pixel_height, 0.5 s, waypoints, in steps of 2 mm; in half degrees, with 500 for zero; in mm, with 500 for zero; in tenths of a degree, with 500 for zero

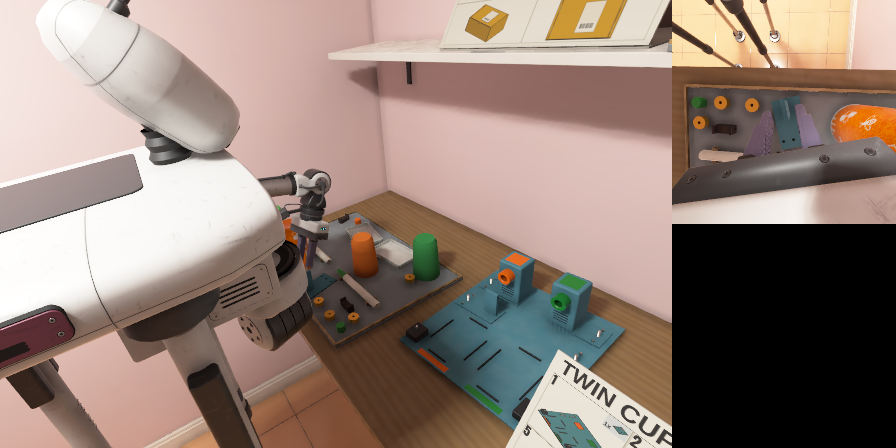R -178 590 900, -30 91 -28, -69 0 72, 30. Base. Camera 1508, -7 48 88, 99 15 0

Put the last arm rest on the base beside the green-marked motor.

R306274435 B500500500
